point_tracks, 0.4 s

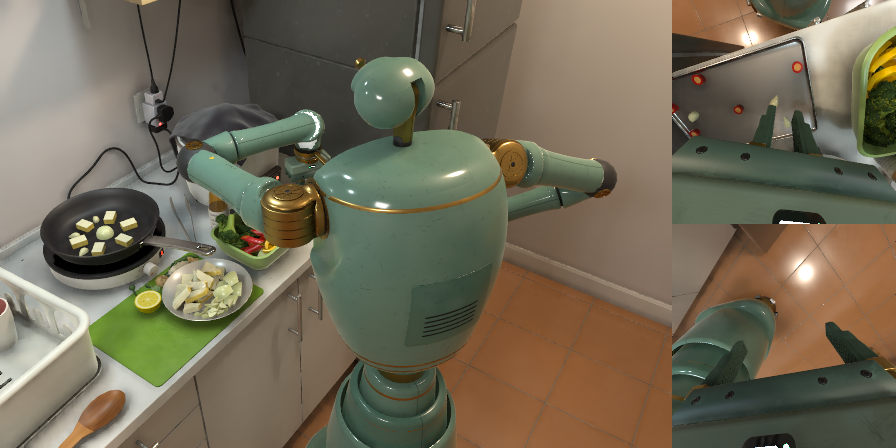R 374 148 1703, -1 79 61, 91 -24 33, 110. L -73 -72 1607, -2 80 60, -89 27 -38, 24. Base. Camera 1869, 1 -79 -61
0: (475.2, 242.8, 1.630)
1: (448.8, 282.1, 1.682)
2: (487.7, 269.5, 1.725)
10: (307.0, 156.5, 1.534)
11: (299.9, 197.7, 1.598)
12: (314.9, 193.6, 1.615)
base: (0.000, 0.000, 0.000)

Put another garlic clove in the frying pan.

0: (475.2, 242.9, 1.629)
1: (448.8, 282.2, 1.682)
2: (487.8, 269.6, 1.725)
10: (310.8, 161.7, 1.557)
11: (303.9, 201.9, 1.623)
12: (318.7, 197.8, 1.639)
